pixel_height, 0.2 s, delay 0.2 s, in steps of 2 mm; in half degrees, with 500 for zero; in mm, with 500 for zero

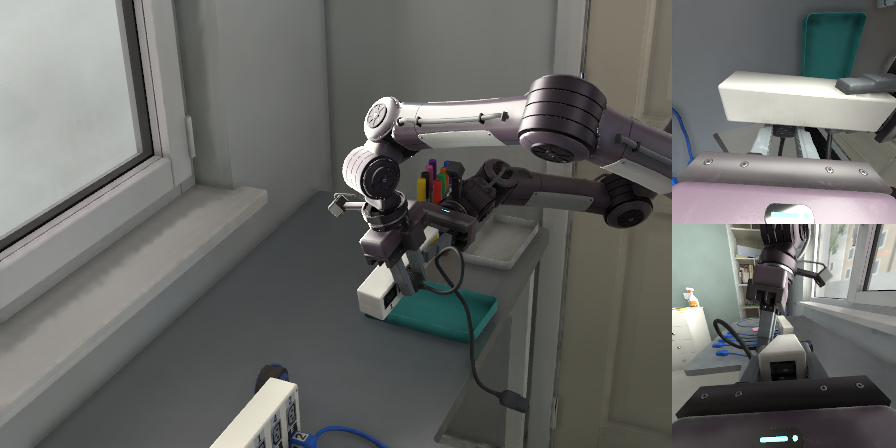R 99 739 1352, -57 0 -82, -82 -7 56, 45. L 93 755 1277, 30 95 10, 57 -26 77, 29. Camera 1690, -2 45 89, 100 4 0

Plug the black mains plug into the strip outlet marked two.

R412247476500502500490 L414280467499499499521
